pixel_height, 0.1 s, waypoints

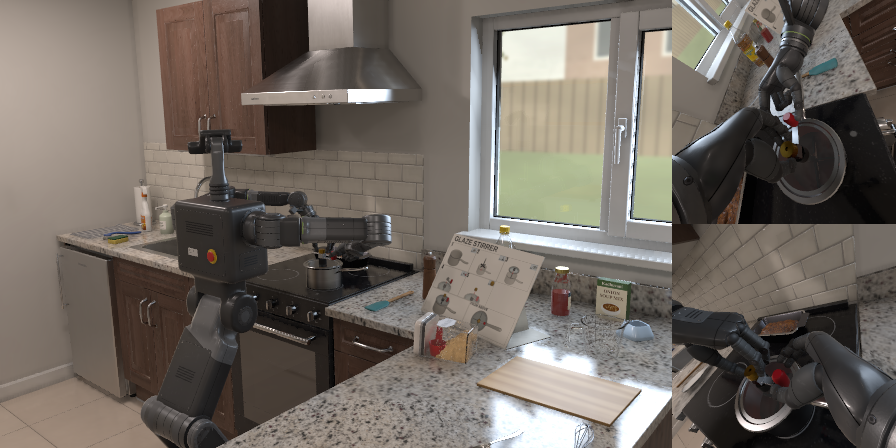R -18 593 2422, -71 47 53, 60 0 80, 34, tips 15 22 124, 24 72 126, 7 71 125, -10 40 66, -21 39 60. L -70 581 2459, -1 100 0, -95 -1 32, 27, tips 15 -26 124, 24 -69 126, 6 -67 125, -10 -41 59, -22 -40 54. Base. Camera 744, 0 19 98, 100 3 0

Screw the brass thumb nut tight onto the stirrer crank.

R334253151500500500501t500501501i500500500m500500501r500500500l500500499 L321248163500402500499t500500500i499501499m500499500r500501505l501501505 B500500500
